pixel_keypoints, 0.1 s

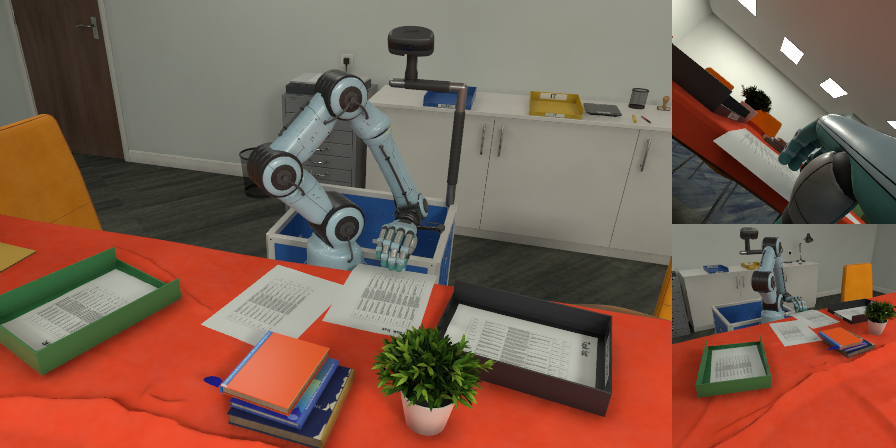R 162 120 1420, -28 91 -31, -16 -36 -92, 90, tips 18 -11 147, 25 96 149, 5 97 149, -15 97 145, -33 99 130. Camera 730, 1 -90 -44

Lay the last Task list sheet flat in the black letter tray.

R571506502562577494559557501t500507501i500499500m499500500r500496500l500496500
